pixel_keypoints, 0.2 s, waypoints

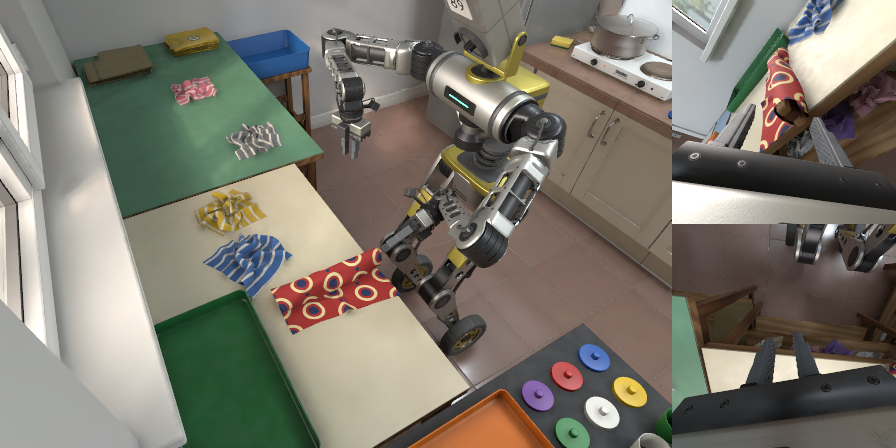R 43 -218 1309, 0 70 71, 75 47 -46, 24. L 142 57 1154, -80 56 -19, -8 23 97, 71. Base. Camera 919, 0 -70 -72

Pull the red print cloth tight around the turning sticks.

R514341500 L586500514549542509555523507 B500500500
